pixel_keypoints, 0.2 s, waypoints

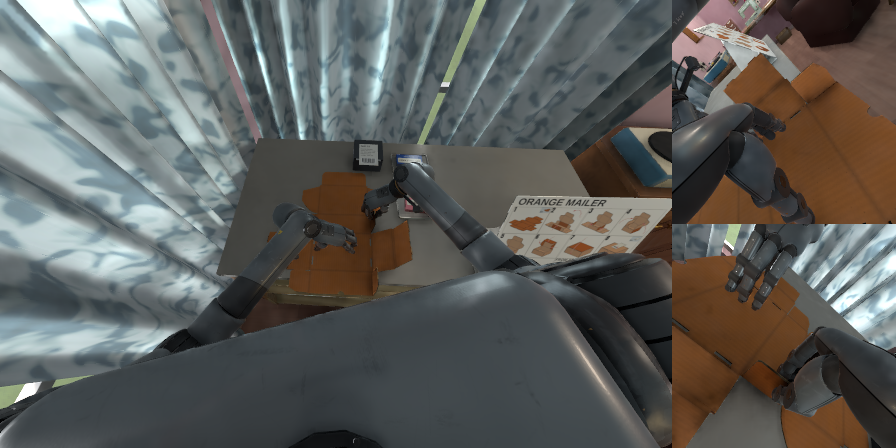R 133 -31 806, 0 47 88, -100 2 -1, 0, tips 17 37 123, 24 54 125, 6 53 124, -13 48 121. L -4 79 733, 4 42 91, -100 2 3, 96, tips 17 12 122, 29 -106 124, 6 -107 125, -18 -107 121. Base. Head -14 62. Camera 1529, 0 -47 -88

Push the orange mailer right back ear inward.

R541457501540486501532486500t500499500i500502500m500502500r500502500 L496514500t501500500i500500500m500500500r500500500 B500500500
